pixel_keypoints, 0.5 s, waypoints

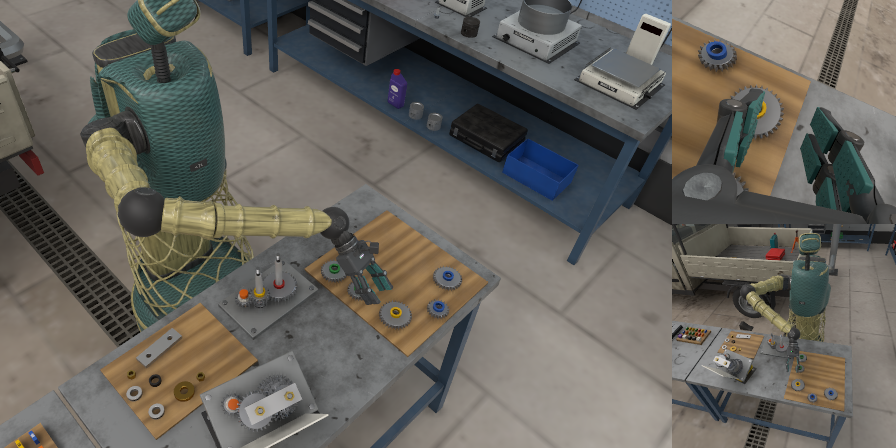R 113 186 1675, 52 82 25, -60 56 -58, 50. Base. Camera 1455, 5 -69 -72

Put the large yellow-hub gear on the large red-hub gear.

R539571521568606522557632522 B500500500
